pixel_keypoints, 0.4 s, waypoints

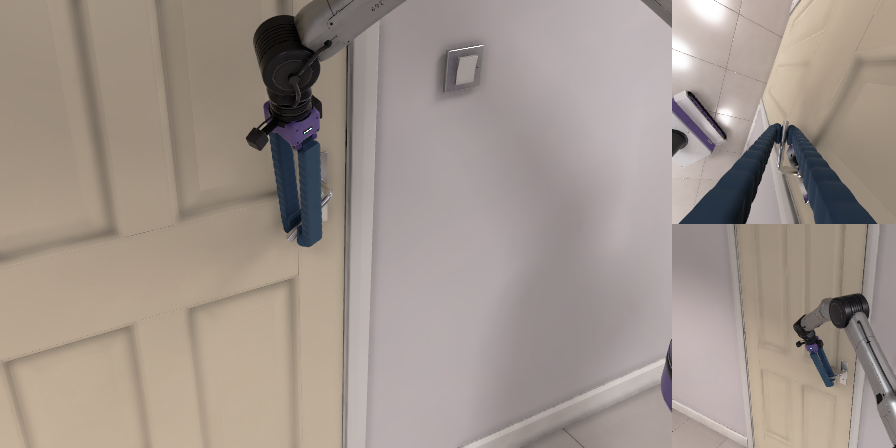R -64 3 1428, 2 60 80, -66 -60 46, 14. Camera 1688, 0 -86 -50

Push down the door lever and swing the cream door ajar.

R471462464479530467472520464
